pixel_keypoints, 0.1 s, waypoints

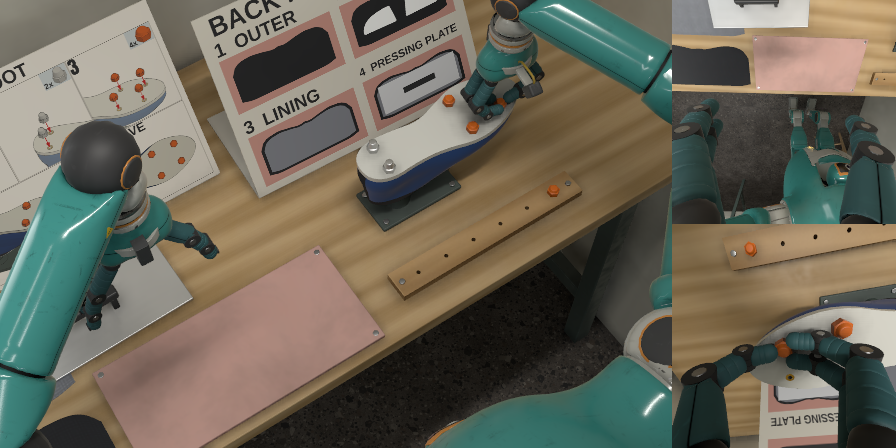R 240 -175 1558, 3 52 85, -90 39 -20, 7, tips 0 -15 129, 12 10 131, -12 9 131. L -207 62 1177, 4 52 85, 86 -46 24, 126, tips 0 75 145, 12 -74 147, -12 -74 147. Base. Camera 1386, -4 -52 -85

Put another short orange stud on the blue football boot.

R669242501667326498655319505t500506497i500495497m500495498 L292497501371535501254628500 B500500500
